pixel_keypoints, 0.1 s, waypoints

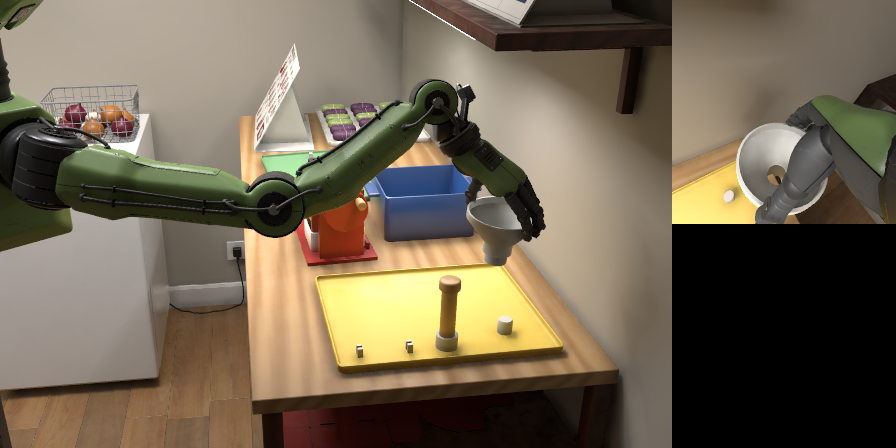R 270 -17 1213, 19 72 67, 74 34 -58, 96, tips 15 -16 121, 21 109 123, 4 109 124, -12 105 122. Base. Camera 763, -1 -91 -40

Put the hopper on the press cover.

R655373537626444530686473542t498517503i498485504m501492501r501496501
